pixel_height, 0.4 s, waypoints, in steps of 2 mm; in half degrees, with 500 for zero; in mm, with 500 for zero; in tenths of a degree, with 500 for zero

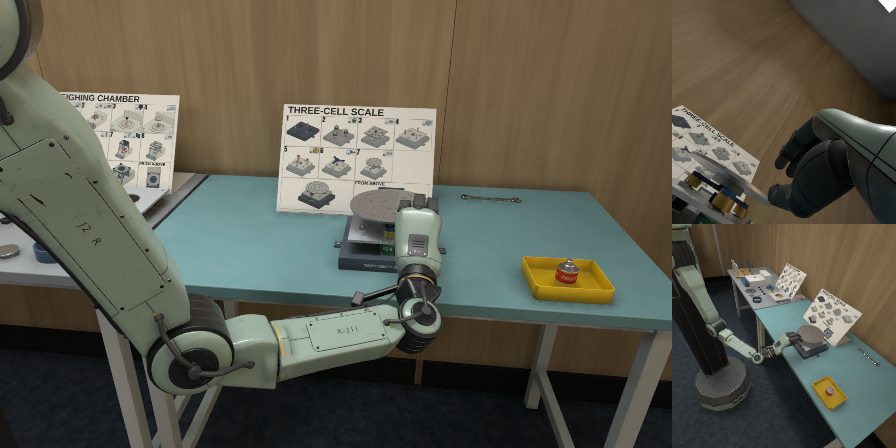R 149 418 866, 16 28 95, 5 -96 27, 22, tips 19 36 149, 27 77 150, 5 77 150, -16 77 145. Base. Camera 1405, 0 44 90, 100 0 0

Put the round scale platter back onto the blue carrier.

R411202520500500500530t500483500i500516500m500516500r500517500 B500500500
